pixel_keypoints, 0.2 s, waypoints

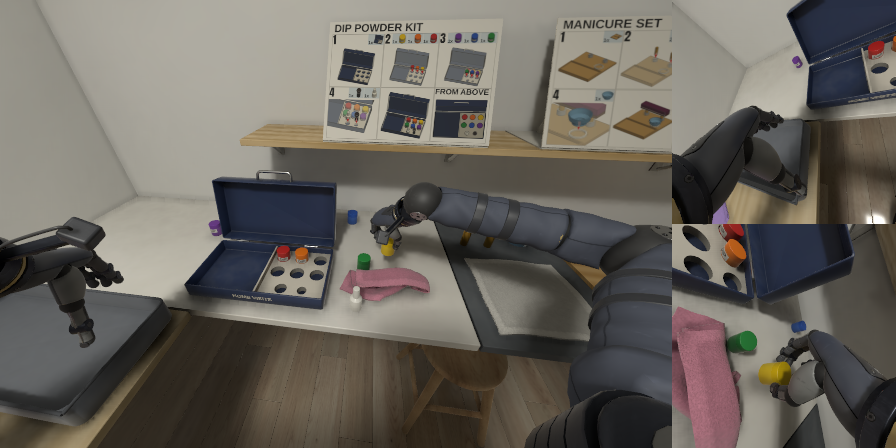R 145 47 655, 27 66 70, -63 -44 65, 32, tips 15 21 124, 24 68 125, 7 69 125, -10 40 59, -21 40 54. L -365 125 365, 0 83 56, 40 51 -76, 96, tips 15 12 123, 21 -106 124, 4 -106 125, -13 -107 122, -28 -104 102. Base. Head -24 34. Camera 502, 0 -83 -56

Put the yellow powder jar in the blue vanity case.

R525472473539523486529513472t501511498i499495498m500494498r500501498l500501499 L213529500 E500500
